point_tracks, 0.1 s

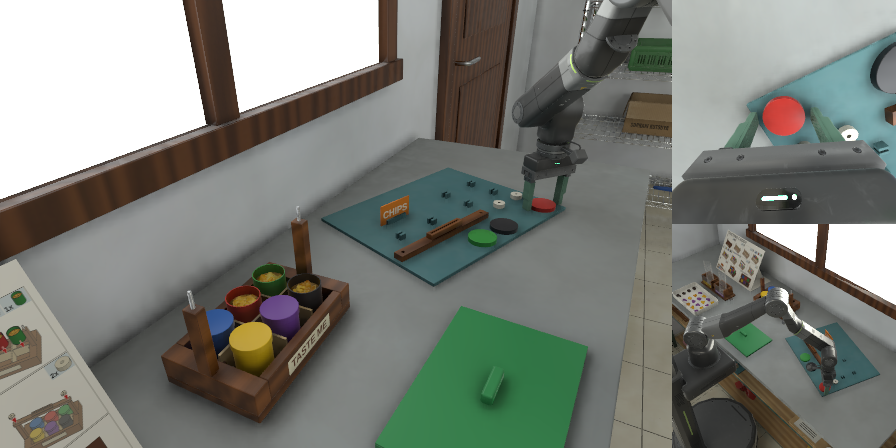R 493 -53 1095, 5 88 48, -95 18 -24, 76. Base. Camera 526, -5 -88 -48
0: (550.4, 153.1, 1.038)
1: (558.5, 197.6, 1.107)
2: (524.4, 204.4, 1.084)
base: (0.000, 0.000, 0.000)

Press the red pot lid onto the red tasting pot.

0: (550.2, 153.3, 1.039)
1: (551.3, 199.2, 1.102)
2: (531.5, 203.2, 1.089)
